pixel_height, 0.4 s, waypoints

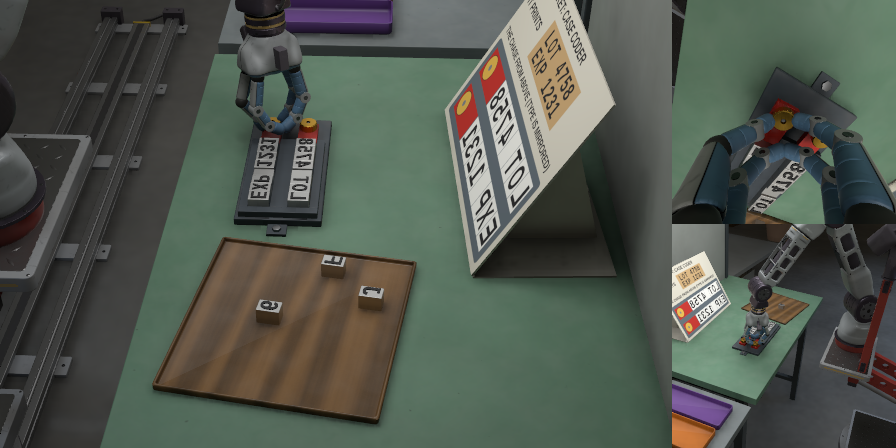R -95 886 1428, 8 99 -12, 88 -1 48, 17, tips 18 -17 146, 18 17 146, -18 5 142, -18 -5 143. Camera 927, 0 60 80, 100 1 0

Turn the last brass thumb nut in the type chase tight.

R271122041501557501485t500530483i500460476m500473482r500528481
